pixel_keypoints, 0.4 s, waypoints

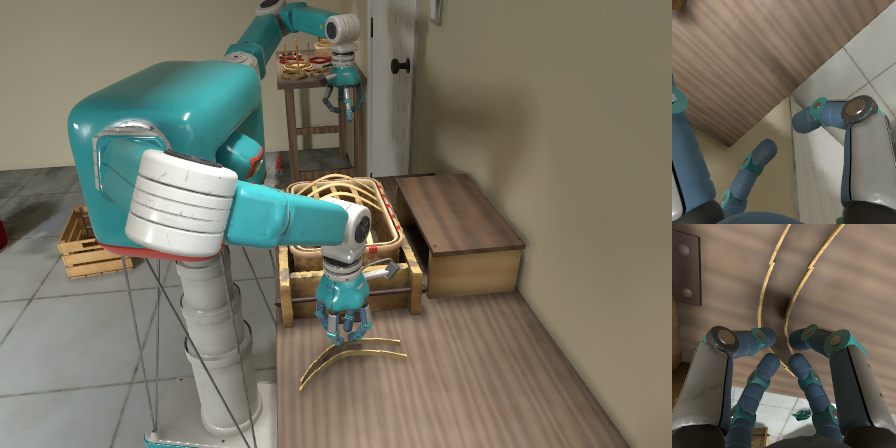R 13 185 841, 2 87 49, -40 46 -79, 19, tips 0 -18 123, 15 0 122, 0 14 122, -14 0 122. L 24 -303 1351, 3 87 49, -99 8 -9, 21, tips 0 17 111, 96 0 109, 0 -17 111, -96 0 109. Base. Camera 628, -3 -87 -49

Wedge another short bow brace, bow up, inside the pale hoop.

R504580502511654504501679499t500500501i503500501m500503501r497500501 L507265500501333500514332500t500500500i500500500m500500500r500500499 B500500500
